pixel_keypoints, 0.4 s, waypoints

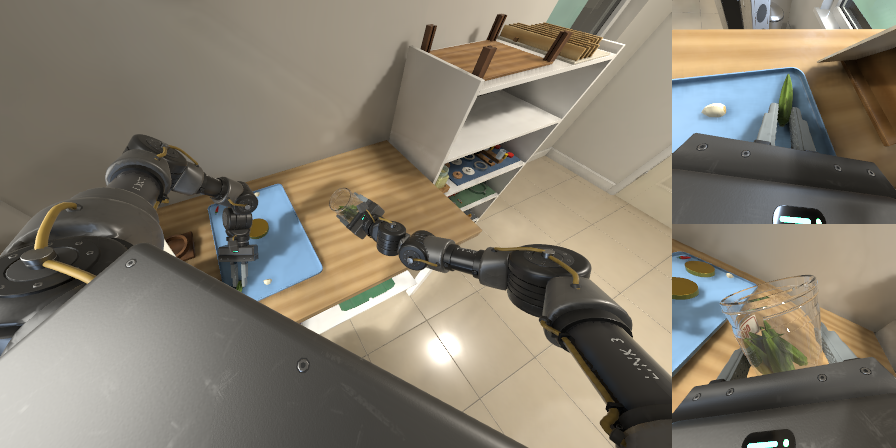R 43 -58 755, -50 -47 73, 61 -79 -8, 82. L -312 190 730, 2 100 6, -100 2 -2, 18. Base. Head 26 53. Camera 720, 0 -59 -80

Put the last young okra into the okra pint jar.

R533497499503488498520457500 L400527480398583482407582481
